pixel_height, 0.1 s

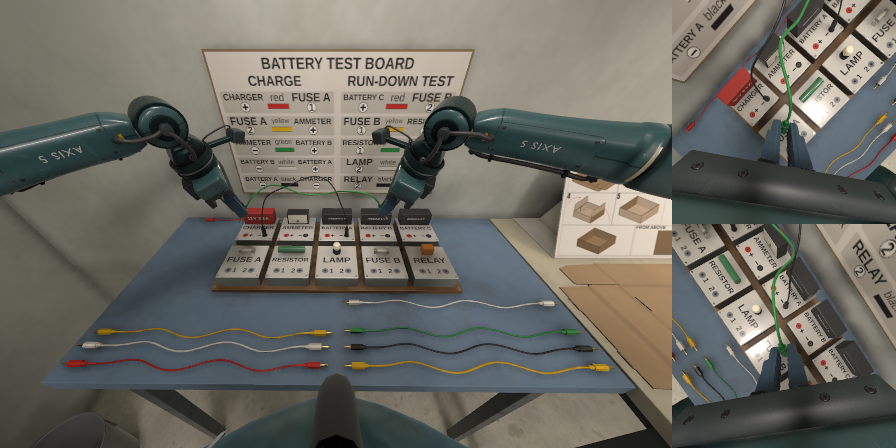R 109 277 411, -27 91 30, 37 -19 91, 11. L -212 279 410, 22 93 29, 50 14 -85, 10. Base. Head 0 38. Camera 470, 0 62 79, 100 0 0

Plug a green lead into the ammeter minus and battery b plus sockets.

R390207180503509516490 L265208178507494484490 B500500500 E500499
